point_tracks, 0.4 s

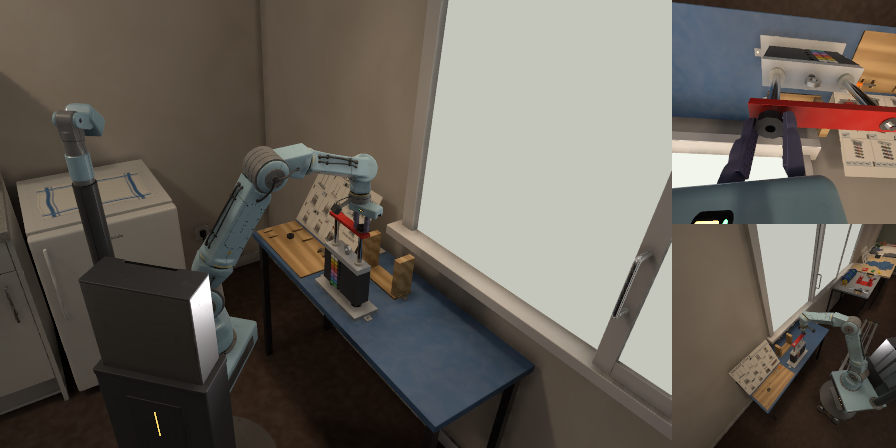R 69 2 1540, -3 86 51, -77 -34 54, 28. Base. Camera 1108, 3 -86 -50
0: (358.9, 189.9, 1.479)
1: (362.9, 226.3, 1.527)
2: (350.8, 221.1, 1.553)
base: (0.000, 0.000, 0.000)

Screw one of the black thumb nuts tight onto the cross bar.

0: (362.9, 189.4, 1.485)
1: (360.8, 224.7, 1.537)
2: (360.4, 221.6, 1.554)
